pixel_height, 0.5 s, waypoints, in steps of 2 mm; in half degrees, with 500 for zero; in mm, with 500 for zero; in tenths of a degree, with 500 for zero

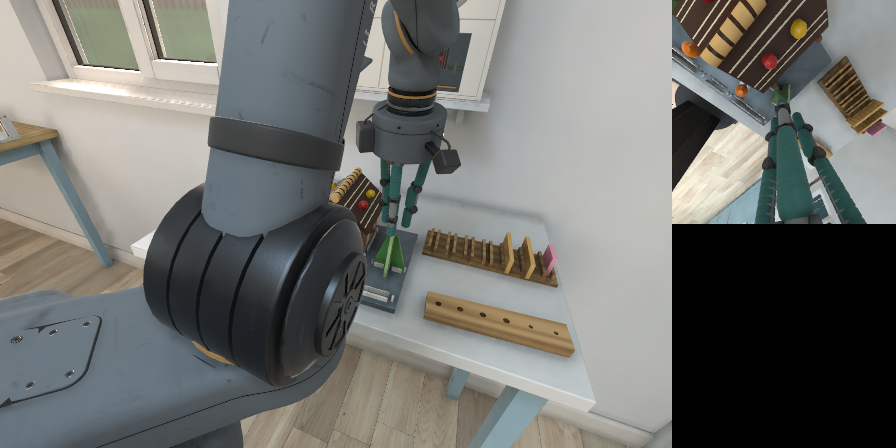R 109 298 450, 3 99 9, 39 -10 92, 27. Base. Camera 1248, 1 56 83, 100 -1 0

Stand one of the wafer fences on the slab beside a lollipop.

R420189506504535504500 B500500500
